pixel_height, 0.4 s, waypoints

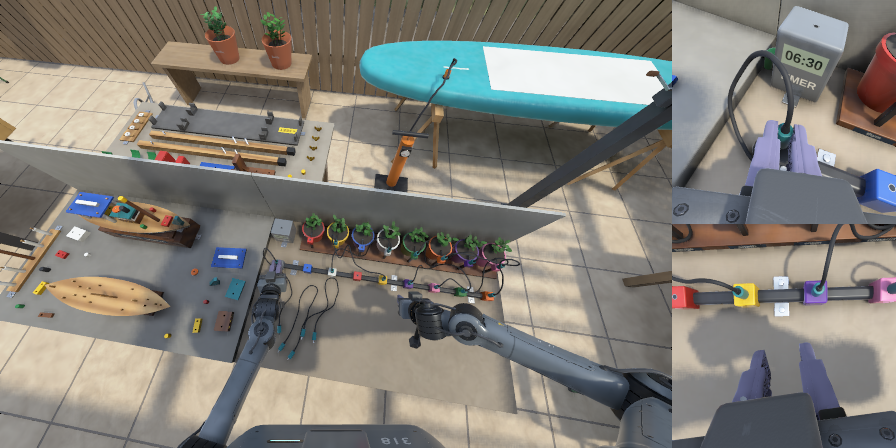R 240 812 78, 0 94 34, 100 0 0, 30. L -236 885 219, -6 50 86, 100 0 7, 13. Base. Head 0 66. Camera 955, 0 91 41, 100 0 0

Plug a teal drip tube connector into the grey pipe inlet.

R405299143 L277265059499500500487 B500500500
